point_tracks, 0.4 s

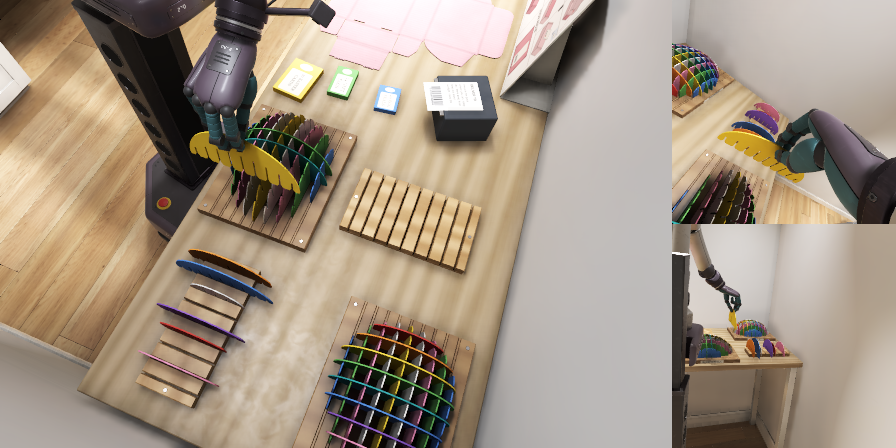R -142 -122 620, -9 57 82, -36 75 -56, 0, tips 16 42 124, 23 54 125, 7 54 125, -10 43 56, -22 42 51. Base. Camera 754, 3 -44 -90
0: (226.2, 64.9, 0.522)
1: (239.4, 133.4, 0.626)
2: (232.6, 142.3, 0.615)
3: (0.016, 0.042, 0.124)
4: (0.023, 0.054, 0.125)
5: (0.007, 0.054, 0.125)
6: (-0.010, 0.043, 0.056)
7: (-0.022, 0.042, 0.051)
base: (0.000, 0.000, 0.000)

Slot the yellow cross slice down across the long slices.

0: (270.1, 16.8, 0.592)
1: (275.6, 85.1, 0.696)
2: (270.2, 92.4, 0.685)
3: (0.017, 0.056, 0.119)
4: (0.022, 0.047, 0.122)
5: (0.006, 0.048, 0.122)
